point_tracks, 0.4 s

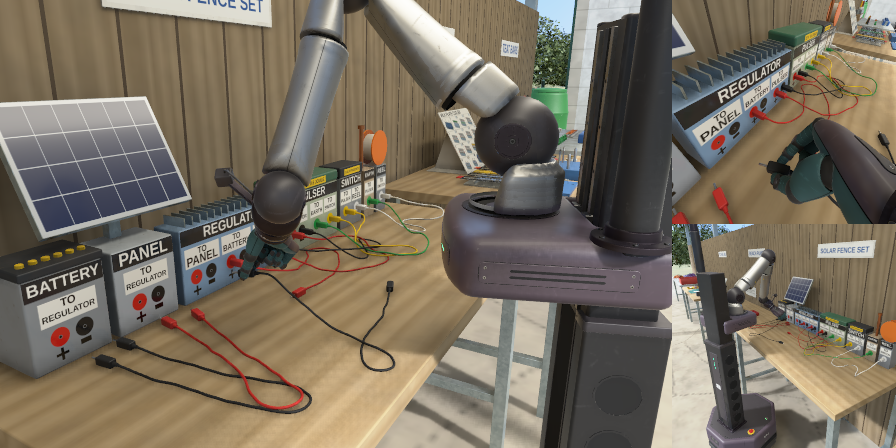R -157 84 943, -48 78 40, 32 -27 91, 2, tips 15 34 124, 16 58 125, 7 44 65, -10 41 57, -22 41 52. Base. Camera 425, 0 -96 -27
0: (277.1, 217.3, 0.896)
1: (245.3, 271.7, 0.933)
2: (251.1, 267.3, 0.953)
3: (0.015, 0.034, 0.124)
4: (0.016, 0.058, 0.125)
5: (0.007, 0.044, 0.065)
6: (-0.010, 0.041, 0.057)
7: (-0.022, 0.041, 0.052)
base: (0.000, 0.000, 0.000)

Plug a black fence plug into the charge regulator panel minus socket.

0: (258.0, 224.8, 0.952)
1: (229.8, 270.9, 1.004)
2: (237.0, 267.6, 1.021)
3: (0.016, 0.043, 0.122)
4: (0.017, 0.050, 0.122)
5: (0.007, 0.045, 0.062)
6: (-0.010, 0.042, 0.056)
7: (-0.022, 0.042, 0.051)
